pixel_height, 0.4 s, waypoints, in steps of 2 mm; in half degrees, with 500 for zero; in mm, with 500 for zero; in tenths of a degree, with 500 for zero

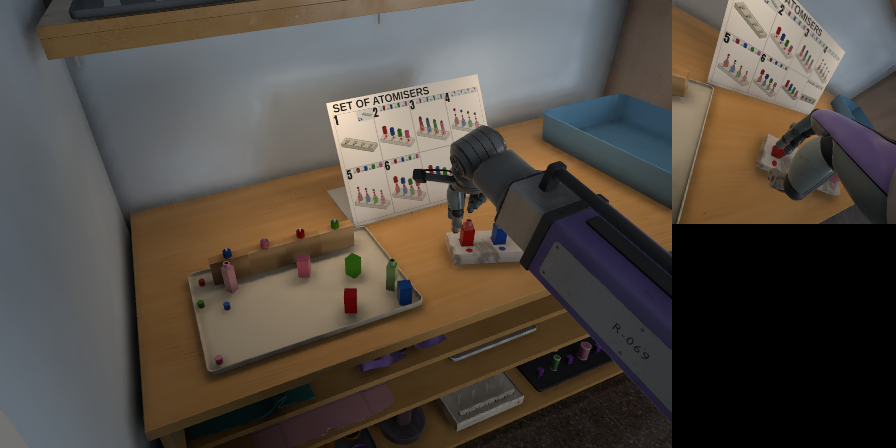R 207 532 759, 1 100 1, 20 -1 98, 30, tips 15 25 122, 23 70 123, 7 70 123, -9 31 78, -18 32 70. Base. Camera 1466, -3 57 82, 100 5 0

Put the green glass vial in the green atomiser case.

R393247452499520501501t500500500i500501500m500500500r500500499l500500500 B500500500
